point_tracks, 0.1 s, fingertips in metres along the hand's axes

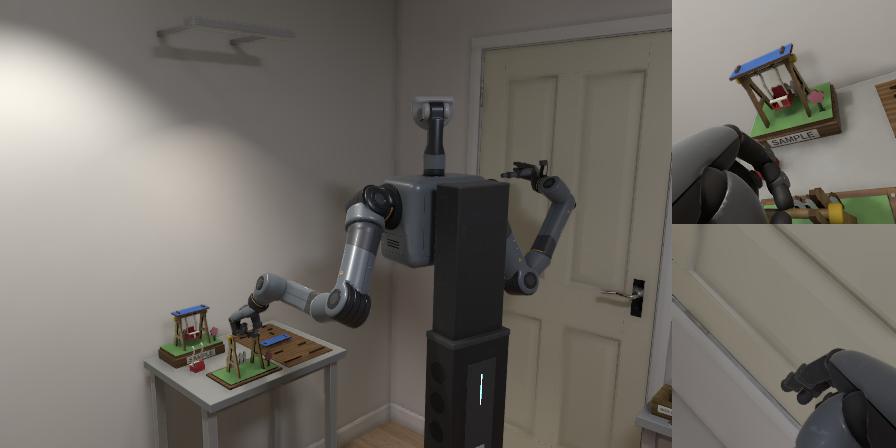R 643 -195 2017, -78 -14 61, 62 -34 71, 96, tips 17 -13 122, 29 106 124, 6 107 125, -18 107 121. L -280 356 1724, 4 95 31, 95 6 -31, 0, tips 17 -37 107, 24 -52 109, 6 -44 67, -13 -41 60. Base. Camera 776, 0 -98 -18
0: (542.7, 173.0, 1.944)
1: (503.4, 174.5, 1.976)
2: (515.8, 165.9, 2.058)
3 thumb: (0.017, -0.013, 0.122)
4 index: (0.029, 0.106, 0.124)
5 middle: (0.006, 0.107, 0.125)
6 ring: (-0.018, 0.107, 0.121)
10: (242.4, 301.6, 1.687)
11: (248.8, 336.6, 1.721)
12: (243.1, 335.8, 1.727)
13 thumb: (0.017, -0.037, 0.107)
14 index: (0.024, -0.052, 0.109)
15 middle: (0.006, -0.044, 0.067)
16 ring: (-0.013, -0.041, 0.060)
base: (0.000, 0.000, 0.000)

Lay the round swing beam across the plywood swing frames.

0: (542.7, 173.0, 1.944)
1: (503.4, 174.5, 1.976)
2: (515.8, 165.9, 2.059)
10: (242.1, 303.6, 1.687)
11: (248.6, 338.4, 1.722)
12: (242.9, 337.7, 1.728)
13 thumb: (0.019, -0.045, 0.105)
14 index: (0.023, -0.043, 0.103)
15 middle: (0.006, -0.044, 0.066)
16 ring: (-0.013, -0.042, 0.059)
